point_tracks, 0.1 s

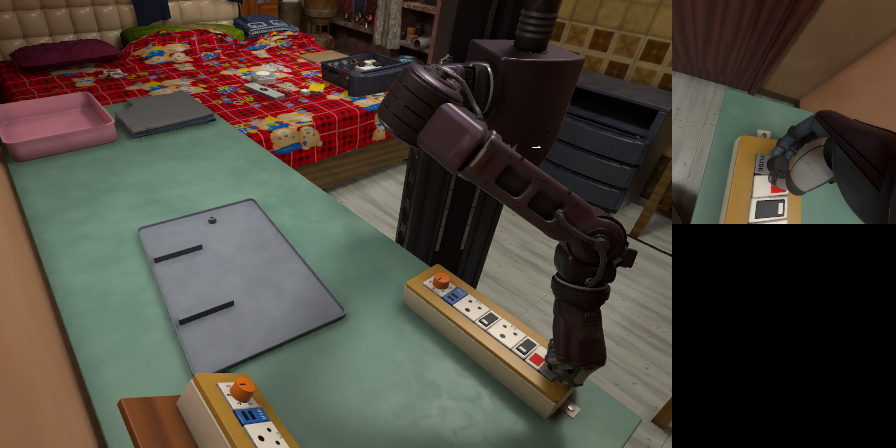R 321 195 606, -7 59 80, 11 80 -58, 13, tips 10 26 104, 20 50 105, 5 53 106, -9 36 47, -18 35 43. Base. Camera 568, 4 -81 -58
0: (608.6, 325.5, 0.510)
1: (554.2, 347.6, 0.616)
2: (563.9, 370.7, 0.597)
3: (0.010, 0.026, 0.104)
4: (0.020, 0.050, 0.105)
5: (0.005, 0.053, 0.106)
6: (-0.009, 0.036, 0.047)
7: (-0.018, 0.035, 0.043)
base: (0.000, 0.000, 0.000)

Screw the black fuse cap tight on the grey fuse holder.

0: (590.7, 323.3, 0.513)
1: (558.9, 352.7, 0.612)
2: (557.4, 365.6, 0.602)
3: (0.013, 0.039, 0.101)
4: (0.019, 0.043, 0.103)
5: (0.005, 0.046, 0.103)
7: (-0.018, 0.034, 0.043)
